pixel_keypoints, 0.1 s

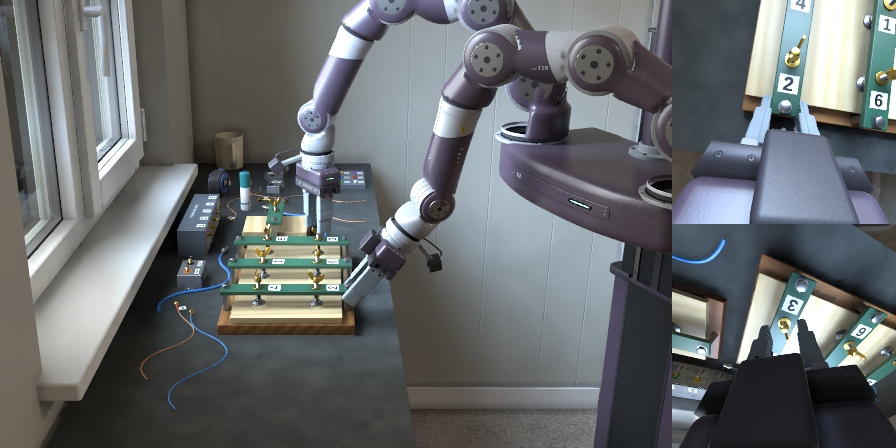R -37 -1 1710, 0 94 34, 54 29 -79, 36. L 28 123 1500, -62 74 27, -1 -35 94, 34. Base. Camera 687, 0 -94 -34

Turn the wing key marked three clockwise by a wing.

R481413500473490502489505497 L557527500514597490515604511
